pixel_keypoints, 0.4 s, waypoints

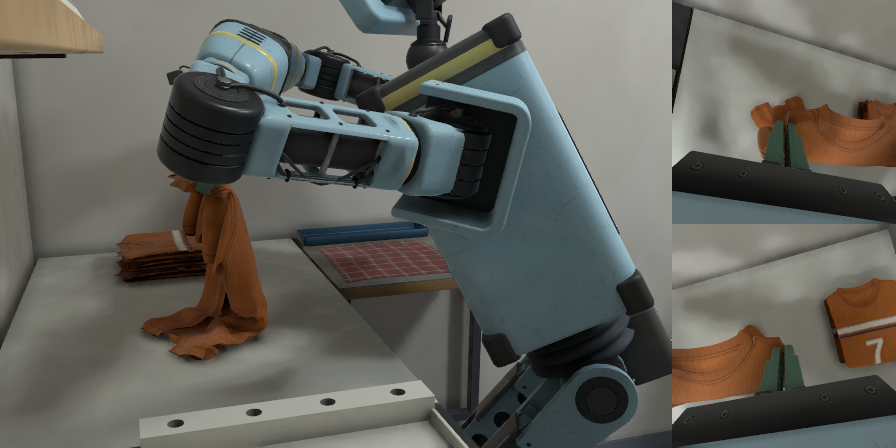R -258 -106 1311, -39 92 9, -27 -21 94, 5. L -197 -60 1093, -43 87 24, -20 -35 91, 4. Base. Camera 1251, -1 -97 -23

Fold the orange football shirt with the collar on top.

R381318499357412502356409498 L400331500369436498369442502 B475492500
